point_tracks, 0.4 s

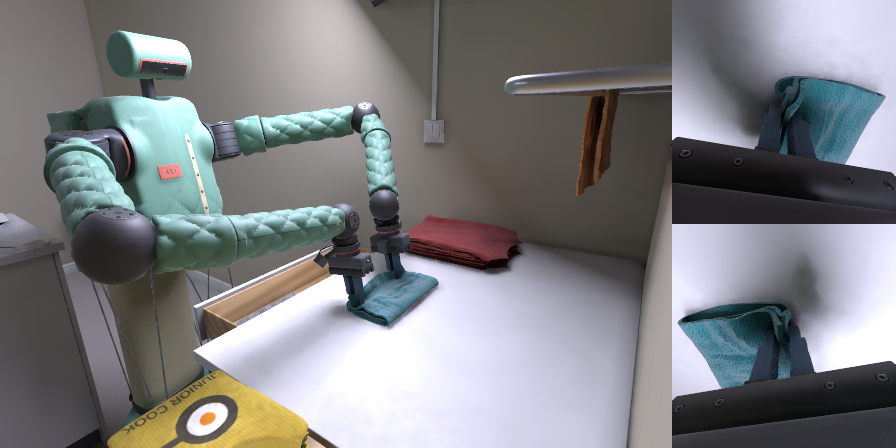R 53 194 967, 18 97 18, -75 2 66, 14. L 174 148 1103, 18 97 16, 74 -2 -67, 9. Base. Camera 1285, -4 -96 -29
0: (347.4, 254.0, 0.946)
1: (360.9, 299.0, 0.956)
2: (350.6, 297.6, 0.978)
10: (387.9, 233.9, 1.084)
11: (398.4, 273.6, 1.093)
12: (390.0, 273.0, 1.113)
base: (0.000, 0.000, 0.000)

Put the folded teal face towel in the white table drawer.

0: (347.8, 250.1, 0.943)
1: (359.6, 295.4, 0.955)
2: (351.3, 294.2, 0.973)
10: (387.9, 230.5, 1.081)
11: (397.7, 270.2, 1.094)
12: (390.3, 269.7, 1.111)
